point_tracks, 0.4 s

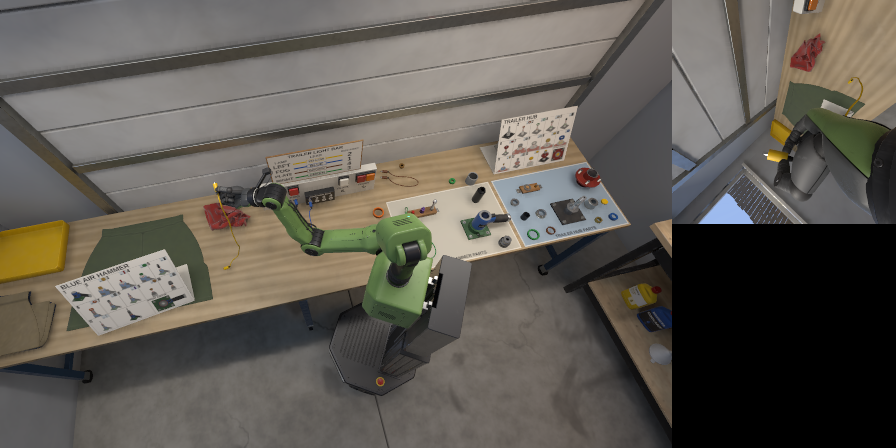R -411 -112 1196, -96 -16 -24, -27 21 94, 3, tips 17 34 107, 19 58 108, 6 46 62, -10 43 56. Base. Camera 1600, 0 -46 -89
0: (249.3, 196.1, 1.225)
1: (212.9, 188.7, 1.186)
2: (213.3, 190.8, 1.207)
3: (0.017, 0.034, 0.107)
4: (0.019, 0.058, 0.108)
5: (0.006, 0.046, 0.062)
6: (-0.010, 0.043, 0.056)
base: (0.000, 0.000, 0.000)

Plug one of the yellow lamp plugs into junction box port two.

0: (260.6, 198.3, 1.254)
1: (225.5, 191.6, 1.224)
2: (226.1, 193.3, 1.244)
3: (0.018, 0.043, 0.102)
4: (0.020, 0.048, 0.104)
6: (-0.010, 0.042, 0.056)
